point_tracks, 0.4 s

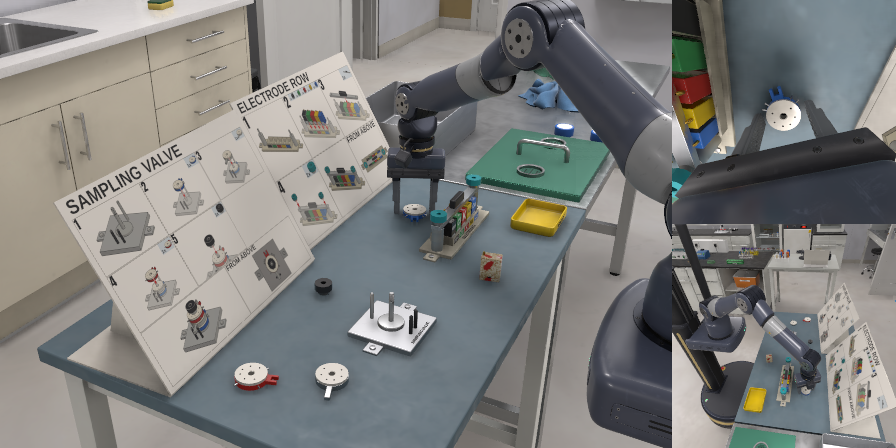R 158 -33 1480, 2 89 45, -99 -3 10, 59. Base. Camera 666, -2 -89 -46
0: (415.3, 150.8, 1.426)
1: (433.2, 207.1, 1.476)
2: (393.8, 206.1, 1.484)
base: (0.000, 0.000, 0.000)

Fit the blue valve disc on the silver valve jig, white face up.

0: (415.8, 150.9, 1.425)
1: (426.8, 207.0, 1.477)
2: (400.8, 206.2, 1.482)
